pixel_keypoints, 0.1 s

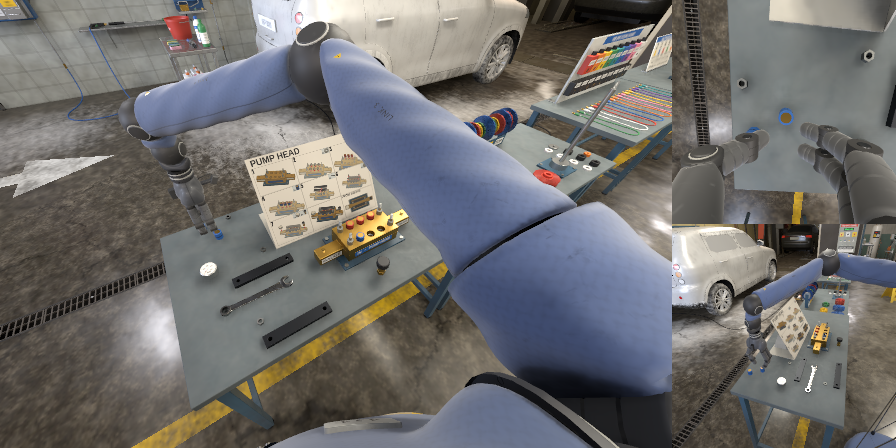R -425 -7 848, 0 69 72, 52 62 -59, 38, tips 0 -31 177, 15 30 179, -15 29 178. Base. Head -15 46. Camera 696, 0 -69 -72

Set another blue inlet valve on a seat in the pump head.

R357454503370486506373506500t500500500i500500500m500500500 B500500500
